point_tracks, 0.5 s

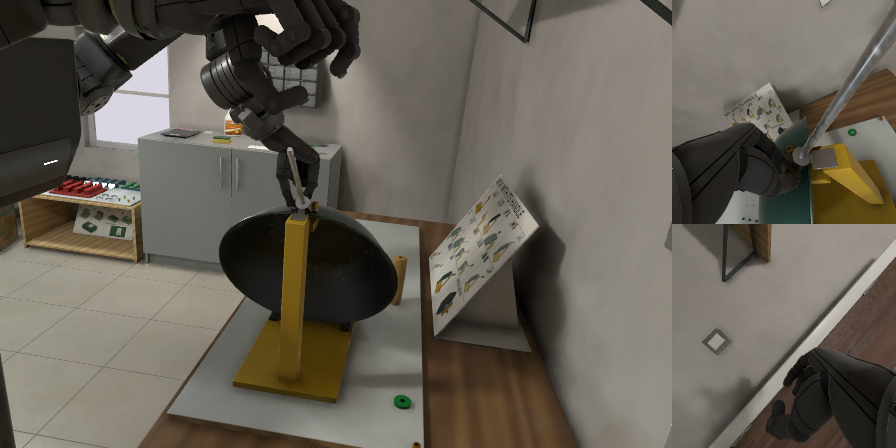R -8 -91 345, 57 80 18, 81 -50 -30, 11, tips 14 23 91, 14 56 92, 5 36 62, -8 34 55, -17 33 50. L -61 -39 777, -8 94 33, -93 5 -37, 0, tips 12 -30 105, 13 -49 105, 5 -36 63, -8 -34 56, -18 -33 50. Base. Camera 538, 8 -94 -33
0: (218.0, -66.4, 0.323)
1: (306.3, 103.9, 0.349)
2: (341.9, 77.9, 0.340)
3: (0.014, 0.023, 0.091)
4: (0.014, 0.056, 0.092)
5: (0.005, 0.036, 0.062)
6: (-0.008, 0.034, 0.055)
7: (-0.017, 0.033, 0.050)
10: (299.8, 120.6, 0.737)
11: (289.4, 198.5, 0.773)
12: (301.7, 198.0, 0.780)
13: (0.012, -0.030, 0.105)
14: (0.013, -0.049, 0.105)
15: (0.005, -0.036, 0.063)
16: (-0.008, -0.034, 0.056)
17: (-0.018, -0.033, 0.050)
base: (0.000, 0.000, 0.000)

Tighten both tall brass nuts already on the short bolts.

0: (218.4, -66.3, 0.324)
1: (306.5, 103.8, 0.350)
2: (342.2, 77.8, 0.340)
4: (0.015, 0.055, 0.092)
7: (-0.018, 0.033, 0.050)
10: (299.7, 120.6, 0.736)
11: (289.1, 198.2, 0.774)
12: (301.7, 198.2, 0.779)
13: (0.015, -0.054, 0.094)
14: (0.017, -0.027, 0.095)
15: (0.005, -0.036, 0.058)
16: (-0.008, -0.033, 0.051)
17: (-0.017, -0.034, 0.046)
